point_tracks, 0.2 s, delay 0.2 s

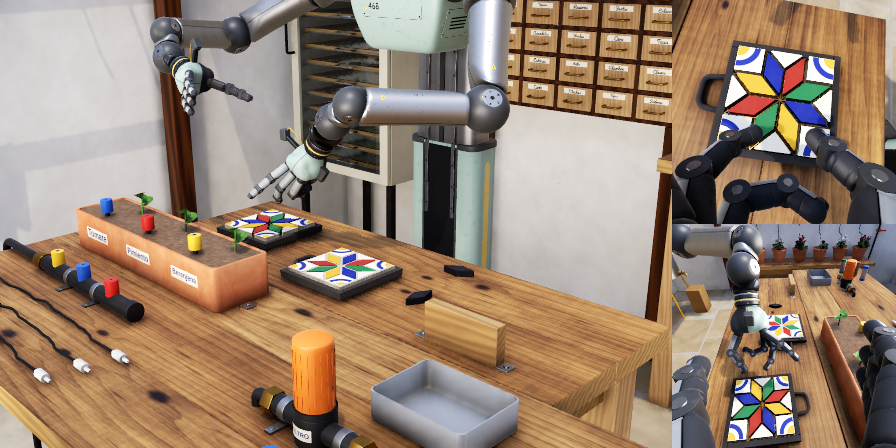R -266 -284 1890, 61 52 -60, -76 16 -63, 126, tips 0 -75 145, 23 74 147, 0 74 147, -23 74 147. L -107 -66 1889, -44 63 64, 65 -27 71, 37, tips 0 28 145, 23 -103 128, 0 -26 147, -23 22 98. Base. Camera 646, -2 -95 -32
0: (191.2, 75.8, 1.962)
1: (244.5, 95.6, 1.936)
2: (190.0, 99.9, 1.844)
3: (0.000, -0.075, 0.145)
4: (0.023, 0.074, 0.147)
5: (0.000, 0.074, 0.147)
6: (-0.023, 0.074, 0.147)
10: (309.8, 157.6, 1.812)
11: (296.3, 190.8, 1.909)
12: (279.0, 196.8, 1.868)
13: (0.000, 0.028, 0.145)
14: (0.023, -0.103, 0.128)
15: (0.000, -0.026, 0.147)
16: (-0.023, 0.022, 0.098)
base: (0.000, 0.000, 0.000)

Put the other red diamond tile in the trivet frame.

0: (191.2, 75.7, 1.962)
1: (244.5, 95.6, 1.937)
2: (189.9, 99.8, 1.844)
10: (337.9, 161.4, 1.748)
11: (319.8, 194.6, 1.844)
12: (303.4, 201.2, 1.802)
14: (0.023, -0.103, 0.129)
15: (0.000, -0.027, 0.146)
